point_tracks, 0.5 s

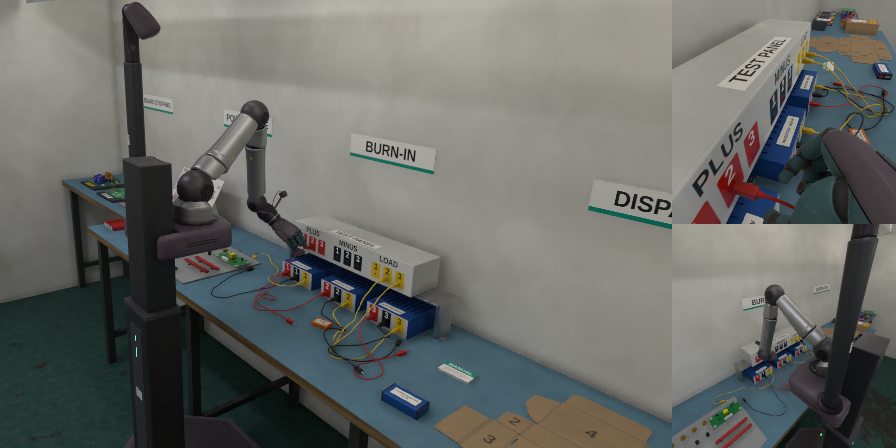R -139 80 2087, 37 69 62, 67 26 -69, 16, tips 15 26 124, 15 69 125, 6 44 74, -10 40 66, -21 39 59. Base. Camera 887, 5 -95 -29
0: (286.4, 222.2, 2.012)
1: (296.7, 242.0, 2.099)
2: (302.5, 244.6, 2.074)
3: (0.015, 0.026, 0.124)
4: (0.015, 0.069, 0.125)
5: (0.006, 0.044, 0.074)
6: (-0.010, 0.040, 0.066)
7: (-0.021, 0.039, 0.059)
base: (0.000, 0.000, 0.000)

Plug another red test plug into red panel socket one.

0: (270.9, 233.5, 1.952)
1: (288.2, 256.3, 2.012)
2: (289.4, 259.7, 1.979)
4: (0.015, 0.068, 0.125)
5: (0.006, 0.044, 0.073)
